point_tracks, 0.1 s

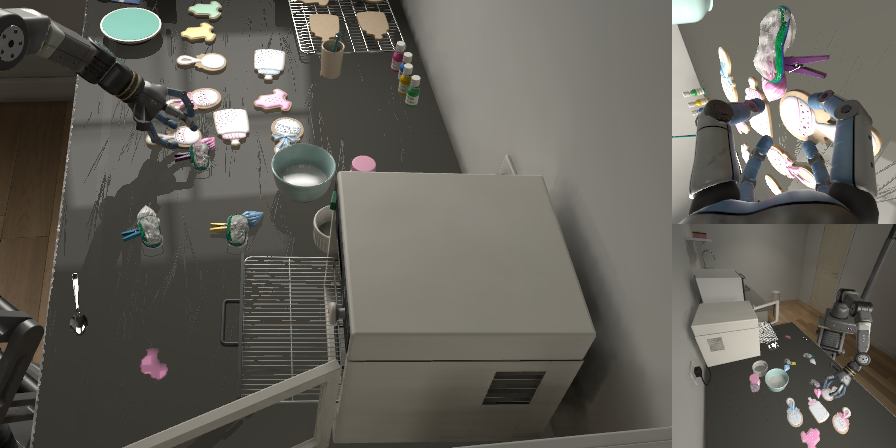R -312 -201 1601, 61 45 65, -66 -16 73, 64, tips 0 -36 122, 42 0 123, 0 42 123, -28 0 121. Camera 1102, 8 -67 -73
0: (136.7, 92.1, 1.522)
1: (193.2, 126.1, 1.570)
2: (171.7, 123.3, 1.631)
3: (0.000, -0.036, 0.122)
4: (0.042, 0.000, 0.123)
5: (0.000, 0.042, 0.123)
6: (-0.028, 0.000, 0.121)

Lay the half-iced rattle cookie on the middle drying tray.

0: (134.9, 85.6, 1.511)
1: (189.9, 119.8, 1.564)
2: (172.2, 117.6, 1.615)
3: (0.000, -0.035, 0.122)
4: (0.027, 0.000, 0.120)
5: (0.000, 0.027, 0.120)
6: (-0.027, 0.000, 0.120)
